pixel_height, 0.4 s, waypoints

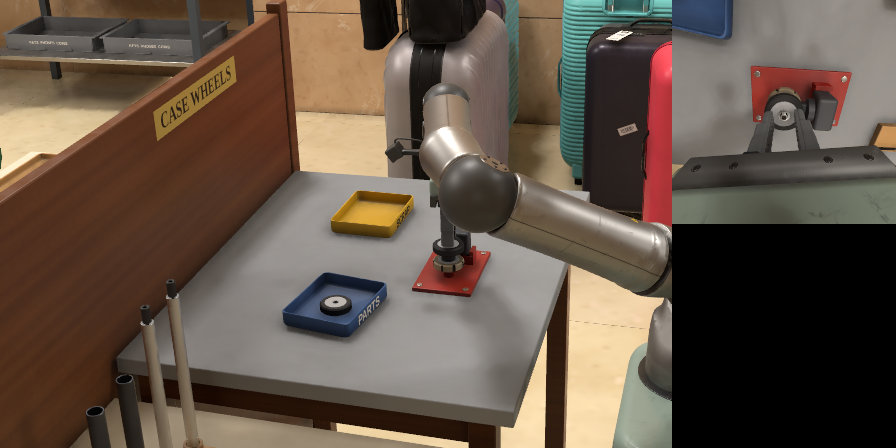R 138 801 1684, 0 100 0, 18 0 98, 25. Base. Camera 885, -3 42 91, 100 6 0

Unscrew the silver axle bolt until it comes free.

R447234084500500500475 B500500500
